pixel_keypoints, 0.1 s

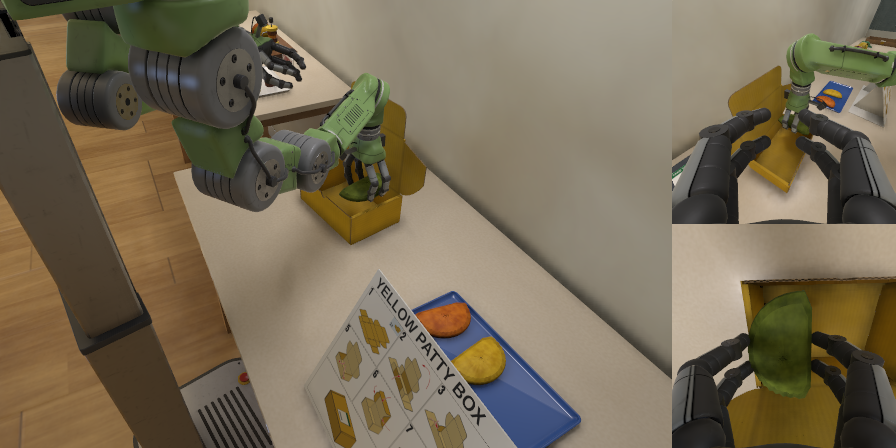R 77 -100 1178, 0 76 65, -58 -53 62, 66, tips 18 -45 147, 18 38 147, -18 39 147, -18 -44 147. L -105 -375 1132, 83 55 -6, -43 58 -69, 30, tips 18 23 147, 18 -23 146, -18 -23 147, -18 23 147. Base. Camera 1618, 0 -76 -65

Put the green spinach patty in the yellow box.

R530382501536451504520432497t500504500i500491499m500491499r500513499 L419239501t500500500i500500500m500499501r500500499 B500529496
